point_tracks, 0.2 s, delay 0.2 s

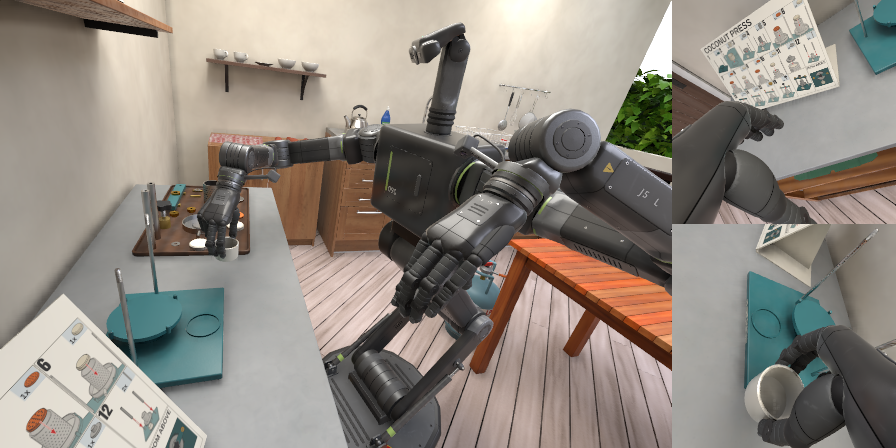R -270 55 787, -12 90 42, -17 40 -90, 50, tips 15 10 125, 24 75 125, 6 74 125, -10 42 56, -22 42 51. L 131 87 424, -12 90 42, 87 -11 49, 96, tips 15 12 123, 21 -106 124, 4 -106 125, -13 -107 122, -28 -104 102. Base. Camera 535, 13 -90 -42
0: (222.8, 199.8, 0.736)
1: (230.7, 239.1, 0.818)
2: (216.9, 252.5, 0.755)
3: (0.015, 0.010, 0.125)
4: (0.024, 0.075, 0.125)
5: (0.006, 0.074, 0.125)
6: (-0.010, 0.042, 0.056)
7: (-0.022, 0.042, 0.051)
10: (461.5, 205.3, 0.373)
11: (464.7, 281.0, 0.452)
12: (401.1, 299.7, 0.395)
13: (0.015, 0.012, 0.123)
14: (0.021, -0.106, 0.124)
15: (0.004, -0.106, 0.125)
16: (-0.013, -0.107, 0.122)
17: (-0.028, -0.104, 0.102)
base: (0.000, 0.000, 0.000)

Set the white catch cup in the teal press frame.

0: (208.7, 227.7, 0.652)
1: (217.5, 270.0, 0.728)
2: (204.4, 284.2, 0.678)
3: (0.016, 0.026, 0.123)
4: (0.023, 0.067, 0.124)
5: (0.006, 0.067, 0.123)
7: (-0.021, 0.041, 0.052)
10: (461.8, 205.7, 0.373)
11: (464.8, 281.3, 0.452)
12: (401.2, 300.1, 0.395)
